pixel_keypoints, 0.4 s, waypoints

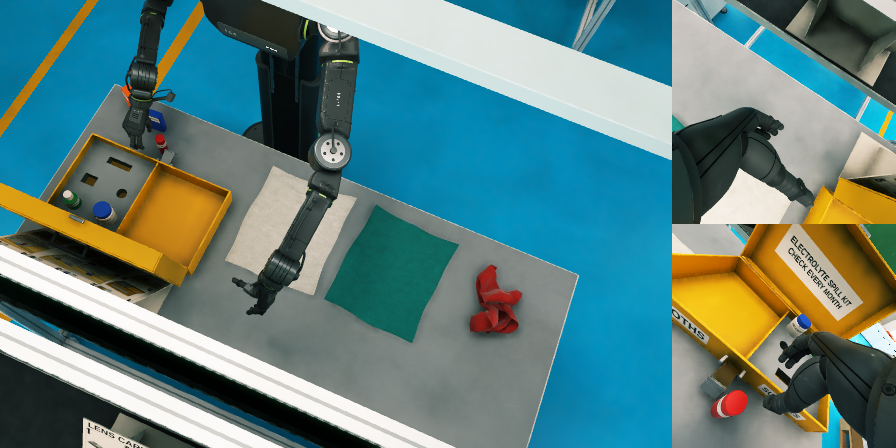R -565 -254 1962, -7 37 93, -35 86 -37, 47, tips 13 10 105, 20 69 105, 5 69 105, -8 34 55, -18 32 50. L -235 184 1688, -76 -3 64, -33 -84 -44, 81, tips 13 10 103, 18 -89 104, 3 -90 105, -11 -90 102, -24 -88 86. Base. Camera 1894, 6 -37 -93

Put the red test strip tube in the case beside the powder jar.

R317341531329356530319386529t500500500i500500500m500500500r500500500l500500500 L440614500399583500415629500 B500500500
